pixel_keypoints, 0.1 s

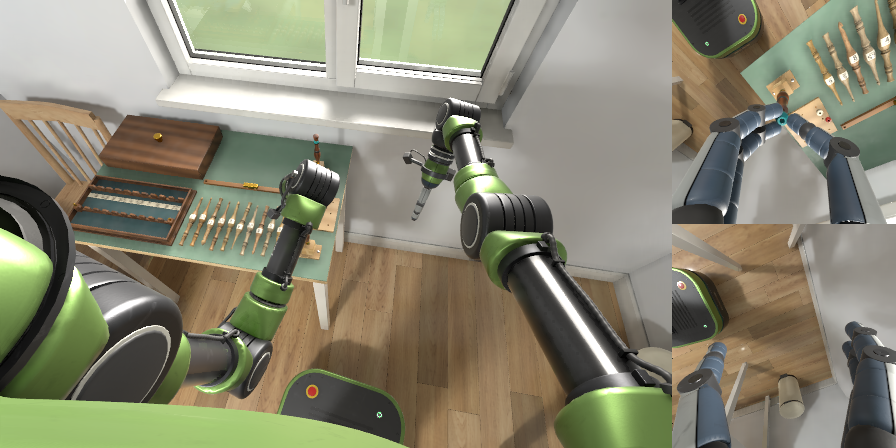R 245 -84 914, 2 42 91, 43 -82 38, 126, tips 0 -75 146, 12 74 147, -12 74 147. L -86 -10 846, 0 50 86, -65 -65 38, 5, tips 0 12 146, 12 -10 147, -12 -10 147. Camera 913, 0 -50 -86

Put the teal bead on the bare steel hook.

R598416500 L462457515465493511469500515t500497499i500502499m500502499
